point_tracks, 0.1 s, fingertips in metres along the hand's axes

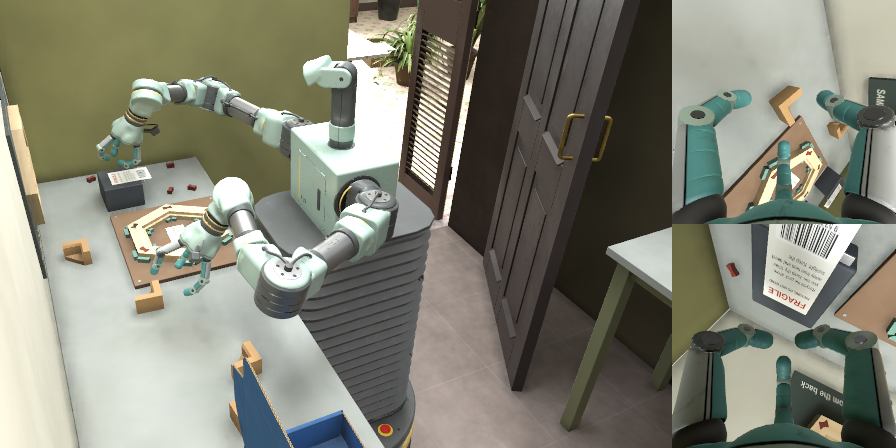R -640 -183 1801, -55 69 47, 23 66 -71, 28, tips 0 -22 133, 19 11 132, -19 10 133. L -366 114 1424, -62 72 33, -68 -28 -68, 83, tips 0 49 146, 43 -25 146, -43 -25 147. Base. Camera 1013, 5 -84 -55
0: (128.8, 127.3, 1.745)
1: (112.3, 154.3, 1.818)
2: (111.8, 164.1, 1.784)
3 thumb: (0.000, -0.022, 0.133)
4 index: (0.019, 0.011, 0.132)
5 middle: (-0.019, 0.010, 0.133)
10: (202.8, 236.0, 1.384)
11: (153.9, 268.3, 1.389)
12: (192.7, 278.4, 1.458)
13 thumb: (0.000, 0.049, 0.146)
14 index: (0.043, -0.025, 0.146)
15 middle: (-0.043, -0.025, 0.147)
base: (0.000, 0.000, 0.000)

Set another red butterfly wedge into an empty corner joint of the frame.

0: (118.0, 121.4, 1.766)
1: (106.7, 149.1, 1.847)
2: (102.9, 157.9, 1.809)
4 index: (0.019, 0.011, 0.133)
10: (202.9, 236.0, 1.384)
11: (154.1, 268.4, 1.389)
12: (192.7, 278.4, 1.458)
13 thumb: (0.000, 0.050, 0.146)
14 index: (0.043, -0.025, 0.147)
